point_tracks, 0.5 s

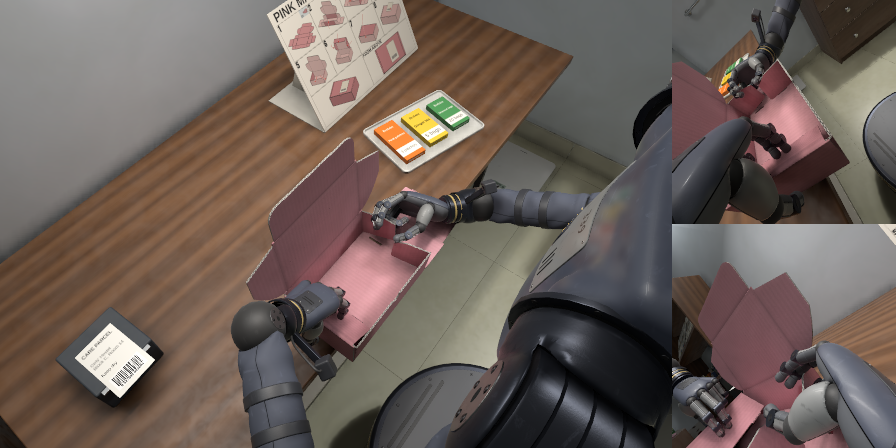R 106 15 947, -64 67 -37, -75 -65 10, 30, tips 21 28 123, 24 73 125, 7 73 125, -10 41 64, -21 39 58. L -20 181 854, 4 53 85, -62 68 -39, 48, tips 15 -18 124, 24 -81 125, 6 -82 125, -10 -40 66, -21 -39 60. Base. Camera 1648, -2 -56 -83
0: (424.1, 191.2, 0.992)
1: (398.7, 239.2, 0.944)
2: (379.5, 222.6, 0.950)
3: (0.021, 0.028, 0.123)
4: (0.024, 0.073, 0.125)
5: (0.007, 0.073, 0.125)
6: (-0.010, 0.041, 0.064)
7: (-0.021, 0.039, 0.058)
10: (319.0, 298.2, 0.752)
11: (311.6, 340.0, 0.840)
12: (335.8, 310.6, 0.867)
13: (0.015, -0.018, 0.124)
14: (0.024, -0.081, 0.125)
15: (0.006, -0.082, 0.125)
16: (-0.010, -0.040, 0.066)
17: (-0.021, -0.039, 0.060)
base: (0.000, 0.000, 0.000)

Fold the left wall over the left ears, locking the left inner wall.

0: (423.7, 192.5, 0.995)
1: (399.8, 241.7, 0.948)
2: (377.9, 223.0, 0.954)
3: (0.015, 0.021, 0.124)
4: (0.024, 0.072, 0.125)
5: (0.006, 0.073, 0.125)
10: (312.0, 303.4, 0.745)
11: (303.9, 346.3, 0.831)
12: (327.0, 319.0, 0.859)
13: (0.015, -0.025, 0.124)
14: (0.024, -0.082, 0.125)
15: (0.006, -0.083, 0.126)
base: (0.000, 0.000, 0.001)
